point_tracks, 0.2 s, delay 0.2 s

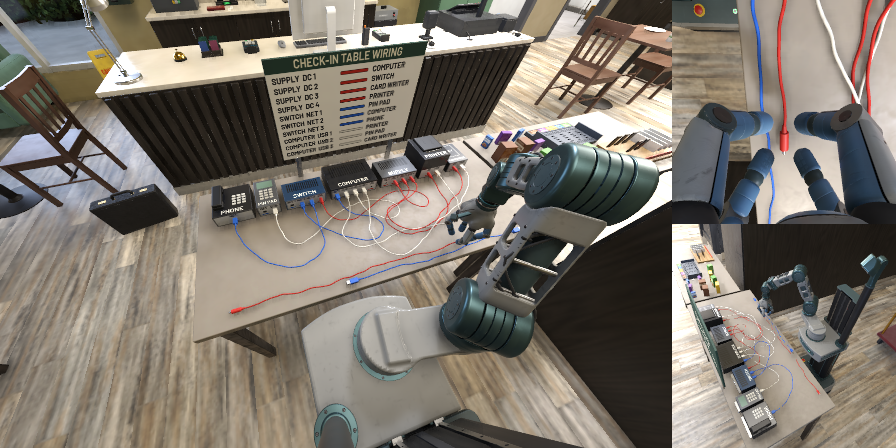R 438 37 785, 0 59 81, 45 -72 53, 38, tips 0 -28 158, 28 0 158, 0 28 157, -28 0 157. Base. Head -17 54. Camera 719, 0 -59 -81
0: (477.8, 211.8, 0.688)
1: (458.8, 239.7, 0.769)
2: (461.3, 227.4, 0.800)
3: (0.000, -0.028, 0.158)
4: (0.028, 0.000, 0.158)
5: (0.000, 0.028, 0.157)
6: (-0.028, 0.000, 0.157)
base: (0.000, 0.000, 0.000)
head: (-0.301, 0.941)

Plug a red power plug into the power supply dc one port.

0: (474.6, 217.5, 0.714)
1: (456.9, 243.7, 0.796)
2: (459.6, 231.7, 0.826)
3: (0.000, -0.028, 0.157)
5: (0.000, 0.029, 0.158)
head: (-0.300, 0.941)
